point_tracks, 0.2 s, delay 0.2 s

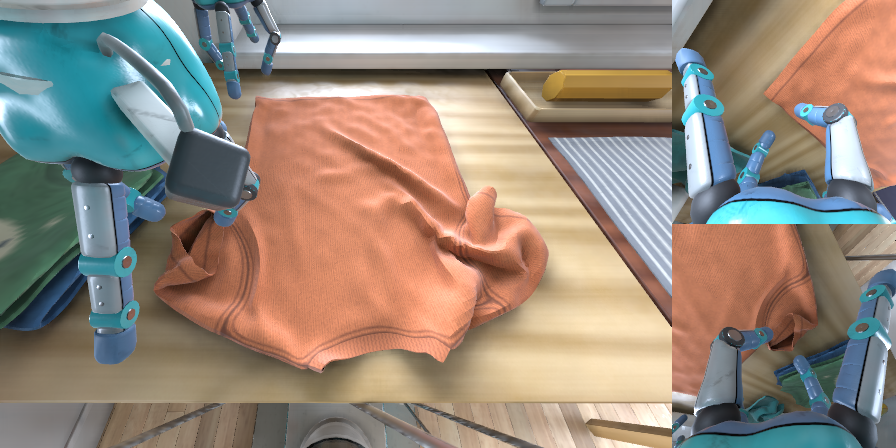R -115 -10 186, -14 56 82, -99 -8 -12, 37, tips 0 -25 123, 95 0 109, 0 25 123, -93 0 111. L -132 -236 362, 4 56 82, 100 -8 1, 35, tips 0 25 123, 93 0 112, 0 -24 123, -96 0 109. Base. Head 0 56. Camera 239, 0 -56 -83
0: (69.0, 11.5, 0.088)
1: (225.1, 213.0, 0.189)
2: (147.0, 206.8, 0.182)
3: (0.000, -0.025, 0.123)
4: (0.095, 0.000, 0.109)
5: (0.000, 0.025, 0.123)
6: (-0.093, 0.000, 0.111)
10: (210.4, -54.2, 0.263)
11: (265.6, 65.2, 0.362)
12: (229.1, 67.8, 0.362)
13: (0.000, 0.025, 0.123)
14: (0.093, 0.000, 0.112)
15: (0.000, -0.024, 0.123)
16: (-0.096, 0.000, 0.109)
base: (0.000, 0.000, 0.000)
head: (0.002, 0.977)

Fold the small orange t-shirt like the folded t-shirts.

0: (18.6, 80.9, 0.105)
1: (184.1, 231.5, 0.207)
2: (111.0, 225.5, 0.199)
4: (0.097, 0.000, 0.108)
6: (-0.096, 0.000, 0.108)
10: (216.9, -34.9, 0.277)
11: (269.1, 75.2, 0.375)
12: (234.8, 77.2, 0.377)
13: (0.000, 0.025, 0.122)
14: (0.096, 0.000, 0.108)
